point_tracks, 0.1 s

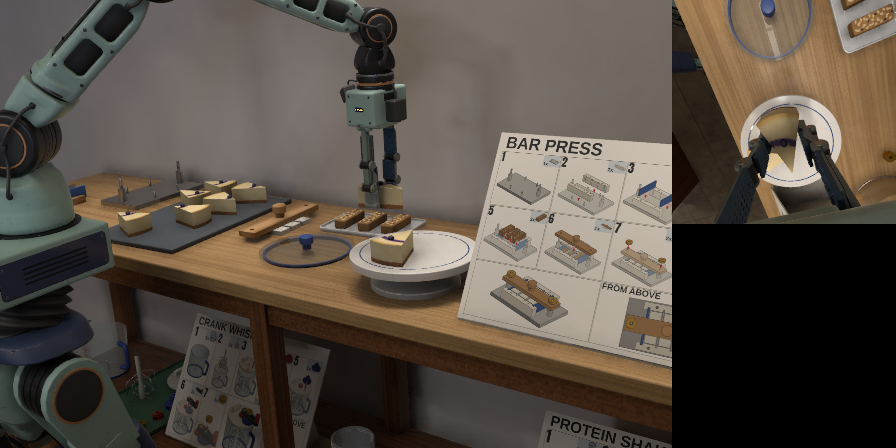R 79 -55 1464, 7 95 29, 64 -26 72, 40. Base. Camera 538, -8 -95 -29
0: (376.7, 123.0, 1.429)
1: (369.9, 195.4, 1.442)
2: (390.7, 187.3, 1.485)
base: (0.000, 0.000, 0.000)

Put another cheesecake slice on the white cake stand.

0: (383.4, 130.5, 1.423)
1: (377.3, 203.2, 1.437)
2: (397.5, 194.9, 1.479)
